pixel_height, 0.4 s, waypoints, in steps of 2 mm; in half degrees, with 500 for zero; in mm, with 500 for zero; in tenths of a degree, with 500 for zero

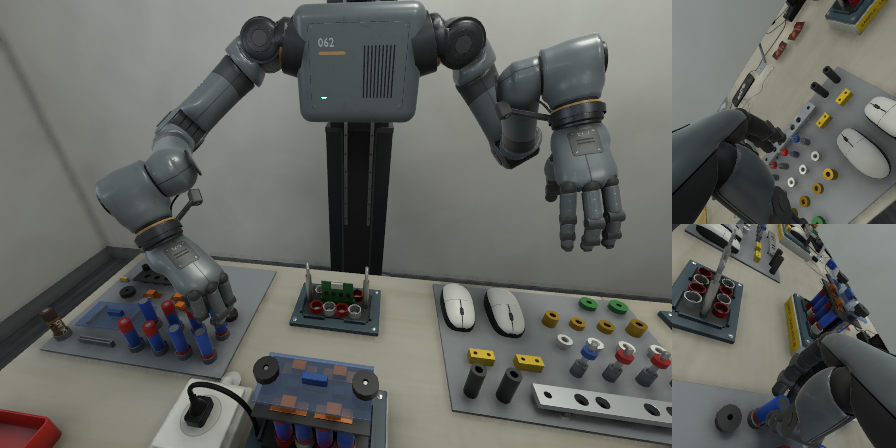R -209 378 353, 0 100 0, 81 0 -59, 13, tips 17 32 124, 25 62 125, 6 60 125, -13 40 66. L 356 244 411, 28 96 10, 21 -16 96, 96, tips 17 13 122, 29 -106 123, 6 -107 125, -18 -107 121. Base. Camera 1190, -1 52 85, 100 2 0

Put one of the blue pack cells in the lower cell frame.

R214309406500500500487t501509497i500496499m500496498r500500497 B500500500
